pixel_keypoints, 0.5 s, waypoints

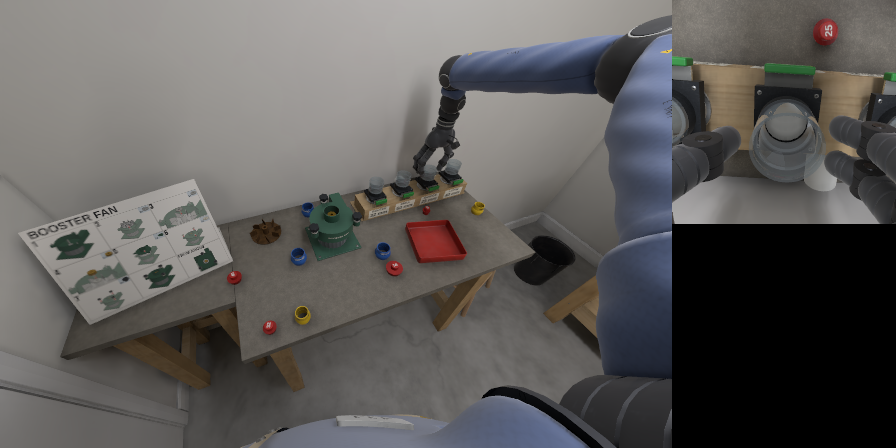R 384 -224 1020, 0 68 73, -94 25 -24, 67, tips 0 -46 176, 15 44 178, -15 44 178. Base. Camera 1536, 0 -69 -73

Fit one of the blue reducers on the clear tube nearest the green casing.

R604364460605403466584410462t500499500i500500500m500501500 B500501500
